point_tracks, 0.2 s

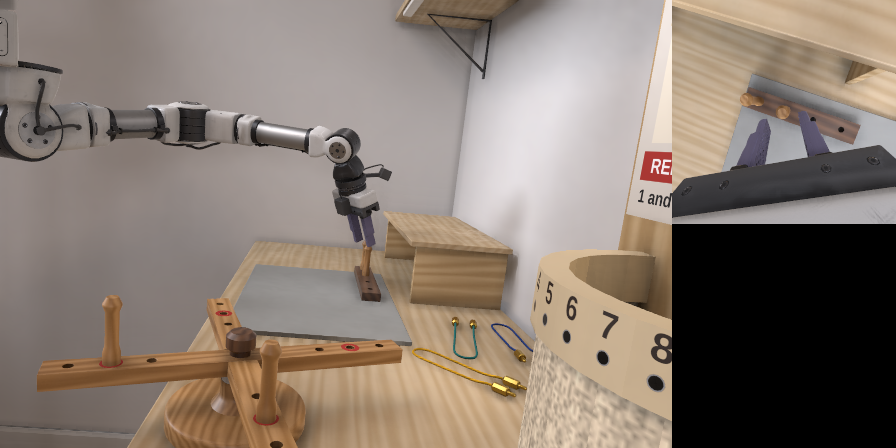R 65 34 1162, 23 90 36, 54 19 -82, 38. Base. Camera 331, 9 -98 -16
0: (351.9, 189.7, 1.119)
1: (355.9, 235.2, 1.186)
2: (370.7, 240.5, 1.138)
base: (0.000, 0.000, 0.000)

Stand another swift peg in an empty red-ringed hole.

0: (353.3, 196.4, 1.126)
1: (357.3, 241.2, 1.193)
2: (372.1, 246.8, 1.145)
